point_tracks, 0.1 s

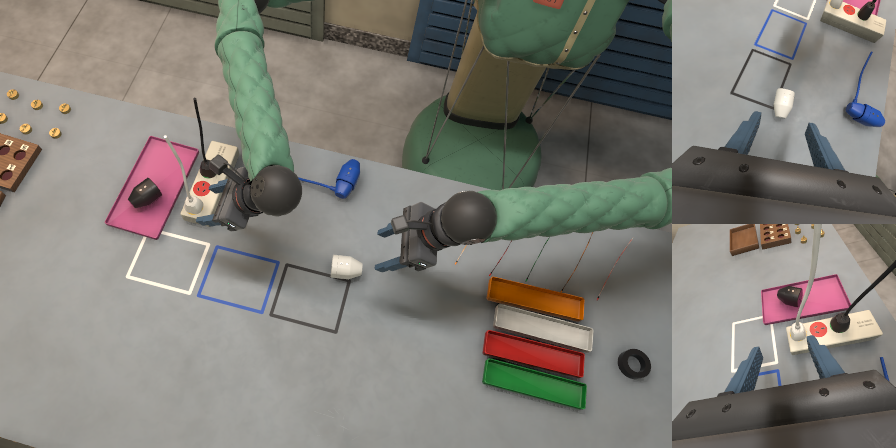R -252 -38 1077, -72 9 69, 26 -89 38, 62. L 92 50 1041, -60 29 75, 11 -90 43, 62. Camera 1112, 3 -41 -91
0: (244.9, 196.2, 0.994)
1: (201.5, 222.0, 1.061)
2: (215.8, 185.9, 1.092)
10: (428.2, 231.7, 0.952)
11: (384.2, 229.5, 1.059)
12: (381.3, 268.7, 1.024)

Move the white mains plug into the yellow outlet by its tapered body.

done
